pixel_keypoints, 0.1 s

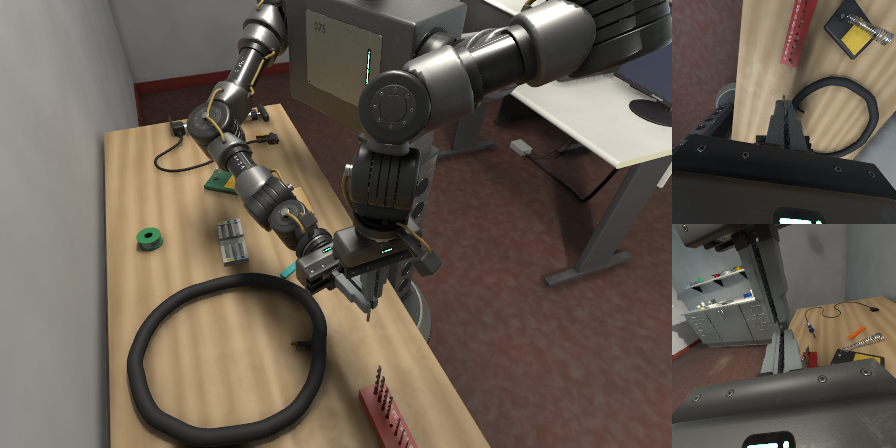R 48 120 689, 59 56 -58, -81 39 -44, 4. L 53 97 659, -2 73 68, -91 27 -32, 4. Base. Camera 762, 2 -73 -68

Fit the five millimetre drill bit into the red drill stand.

R487544502546600513514628488 L542508500530599501541592499 B500500500
